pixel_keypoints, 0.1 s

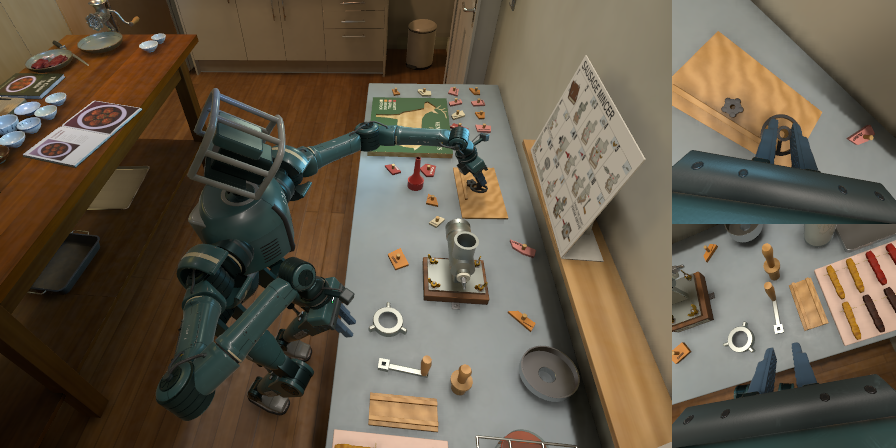R 29 240 997, 53 65 54, -22 72 -66, 23. L 510 -154 1502, 55 58 60, 29 54 -79, 18. Base. Camera 1118, -5 -69 -73

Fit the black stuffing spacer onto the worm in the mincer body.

R484608500 L618382499633425492628423488
